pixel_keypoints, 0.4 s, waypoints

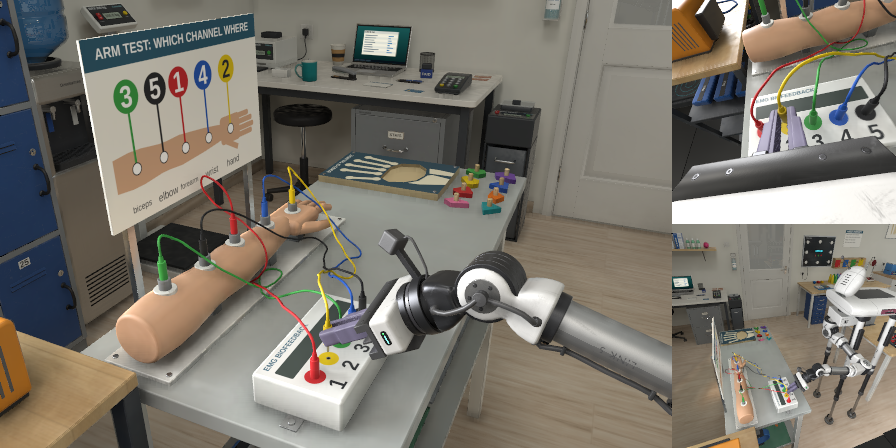R -3 141 752, -77 33 54, 41 -39 82, 11. Base. Camera 540, 0 -91 -42

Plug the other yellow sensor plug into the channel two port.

R574632503494672509501660497 B500500500
